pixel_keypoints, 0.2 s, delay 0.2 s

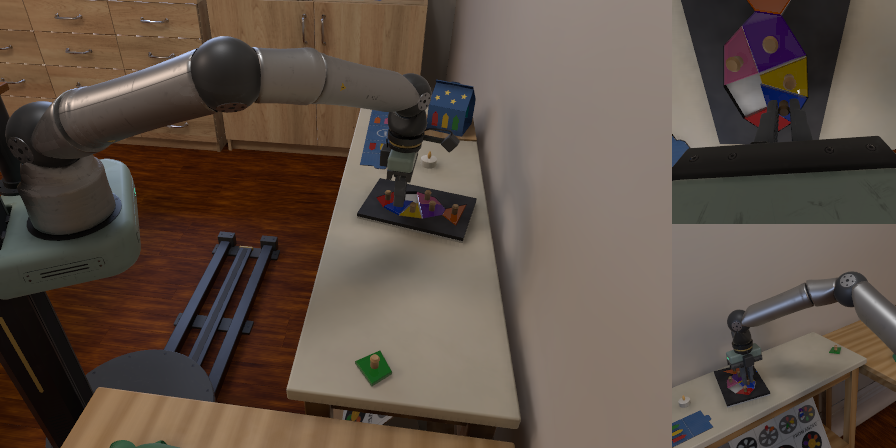R 132 -54 1052, -1 81 59, -26 57 -78, 13. Base. Camera 621, 0 -80 -60

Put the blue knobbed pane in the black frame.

R566386501563455506560472497 B500500500
